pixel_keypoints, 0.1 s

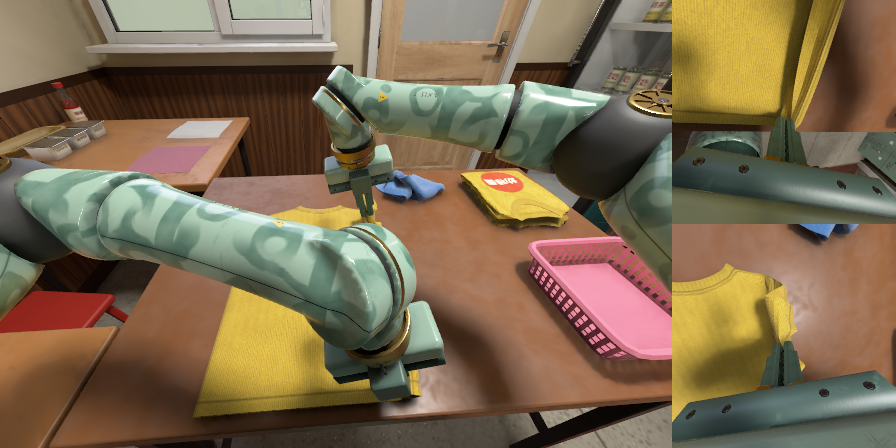R 60 -30 496, 23 66 72, 97 -18 -14, 3. L 77 191 316, 32 71 62, 95 -28 -16, 1. Base. Head -6 40. Camera 392, 0 -77 -64

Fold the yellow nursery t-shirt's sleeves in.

R500405492511479497520475500 L524665498560722496546725496 E500500
